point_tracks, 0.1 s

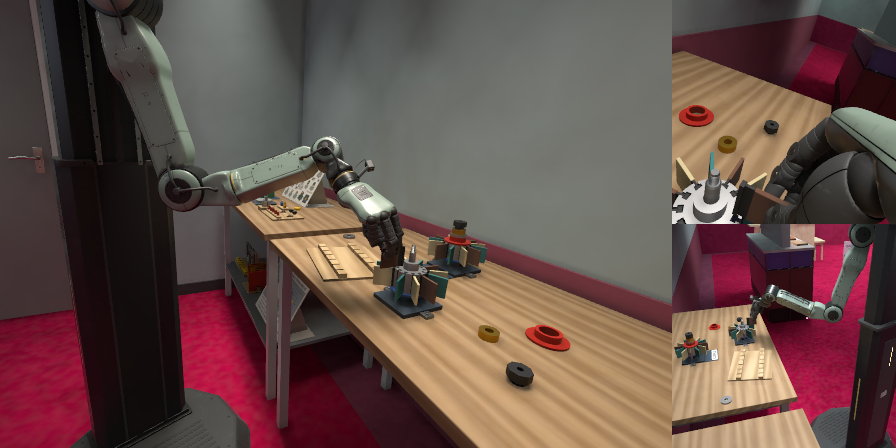R 117 57 729, 29 91 29, 44 15 -89, 0, tips 20 46 148, 31 66 150, 8 65 150, -14 51 67. Base. Camera 372, 6 -97 -24
0: (373.4, 198.7, 0.694)
1: (384.2, 247.3, 0.738)
2: (389.3, 249.2, 0.720)
3: (0.020, 0.046, 0.148)
4: (0.031, 0.066, 0.150)
5: (0.008, 0.065, 0.150)
6: (-0.014, 0.051, 0.067)
base: (0.000, 0.000, 0.000)

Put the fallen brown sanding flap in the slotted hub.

0: (373.3, 201.3, 0.695)
1: (383.8, 249.6, 0.739)
2: (389.1, 251.5, 0.722)
3: (0.021, 0.061, 0.143)
4: (0.030, 0.059, 0.147)
5: (0.007, 0.057, 0.146)
